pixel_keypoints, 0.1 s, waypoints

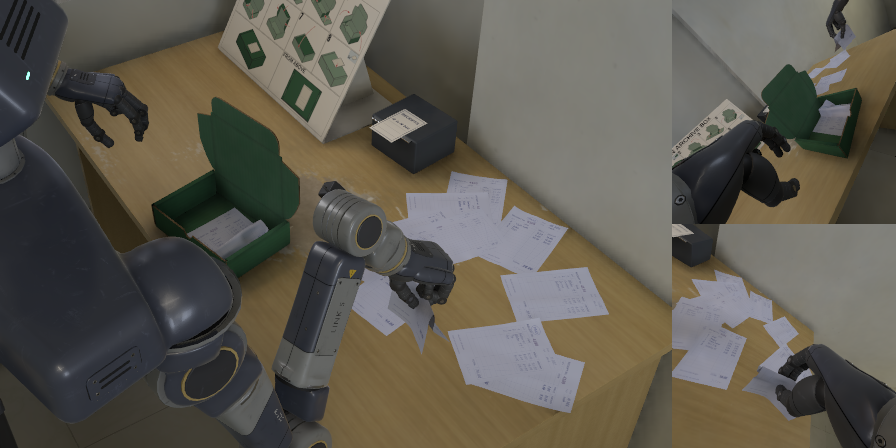R 111 107 1265, 1 74 67, 89 -31 34, 0, tips 16 45 121, 23 58 124, 6 58 123, -10 43 56, -22 42 51. L -363 -150 1545, 31 70 64, -95 26 18, 40, tips 15 -19 124, 24 -74 126, 6 -74 125, -10 -40 66, -21 -39 60. Base. Camera 1060, 0 -74 -67

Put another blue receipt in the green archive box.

R573497498561598497576587499t500505498i500497499m500498499r500500500l501499501 L254283500270376500305359500t500499500i500500500m500500501r500499500l500500500 B500500500
